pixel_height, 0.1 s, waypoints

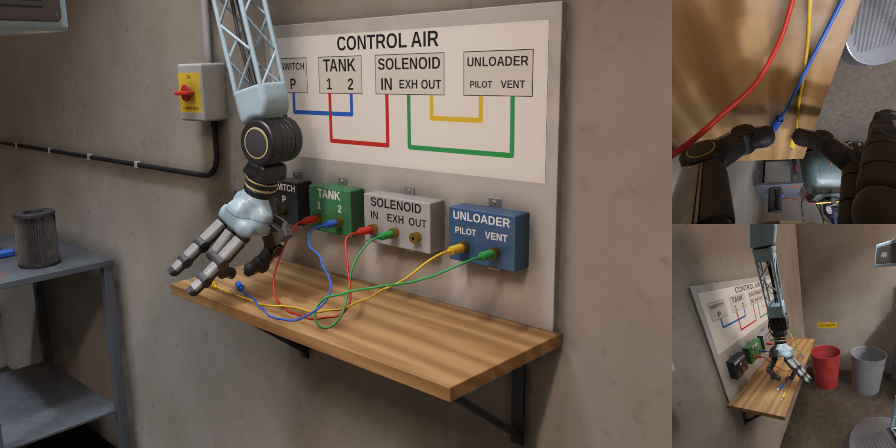R -198 397 1388, -29 93 22, -74 -8 -67, 20, tips 0 -23 158, 30 119 162, 0 21 160, -30 124 157. Camera 433, -1 21 98, 100 3 0

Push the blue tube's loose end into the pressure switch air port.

R240286011498504498494t500501499i500504496m500497499r500500501
